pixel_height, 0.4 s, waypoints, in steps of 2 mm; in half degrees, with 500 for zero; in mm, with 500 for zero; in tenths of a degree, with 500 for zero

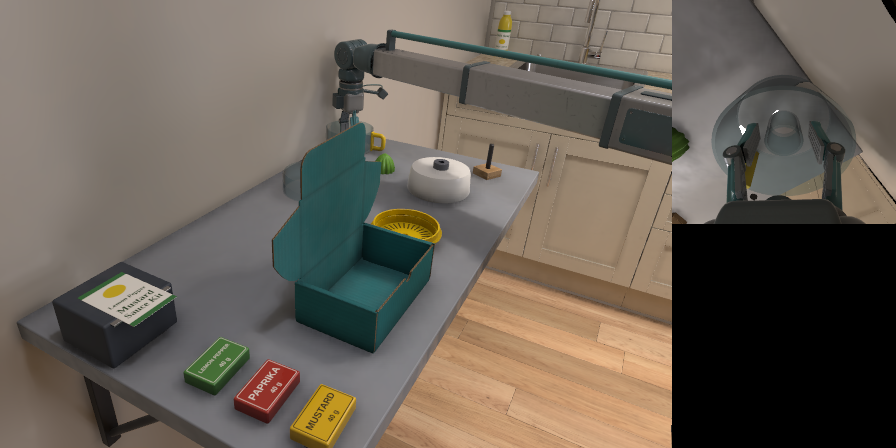R 49 499 1391, 0 100 0, -36 0 93, 62. Base. Camera 1408, 1 49 87, 100 -2 0

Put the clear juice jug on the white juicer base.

R348137455500500501477 B500500500
